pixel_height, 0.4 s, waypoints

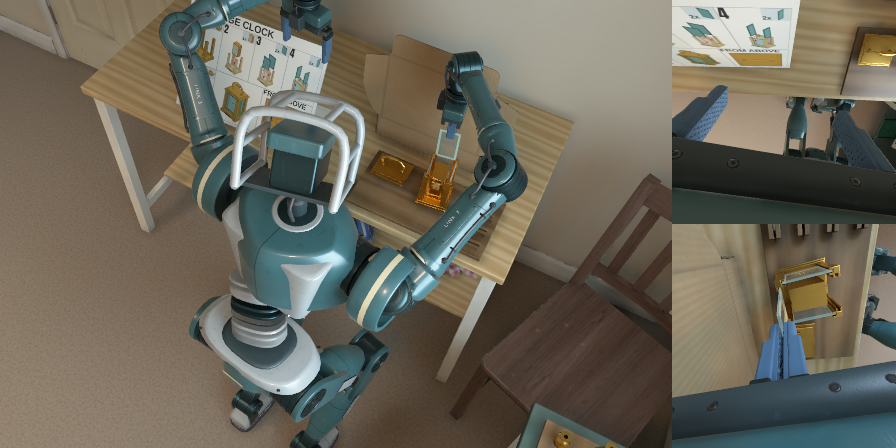R 333 1183 1087, 4 100 -2, -35 -1 -94, 2. L -27 1054 1232, 0 100 0, 79 0 -62, 110. Base. Camera 1401, 3 83 56, 100 -4 0

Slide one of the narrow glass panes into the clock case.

R452133215502500505498 L305045347 B500500500
